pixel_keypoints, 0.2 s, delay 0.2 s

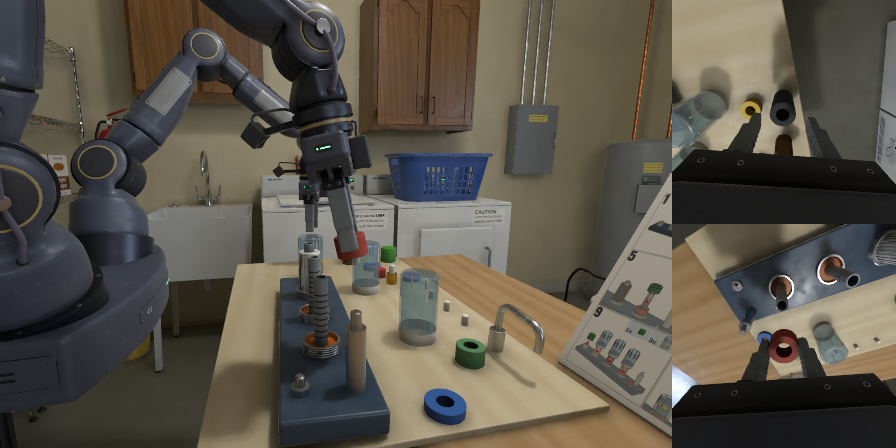R 16 15 427, 22 96 15, 10 -18 98, 36. L -64 4 943, 0 99 17, 10 -17 98, 58. Base. Camera 280, 0 -99 -17

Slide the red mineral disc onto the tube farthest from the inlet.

R458372520483517561485513478 L475434500 B500500500
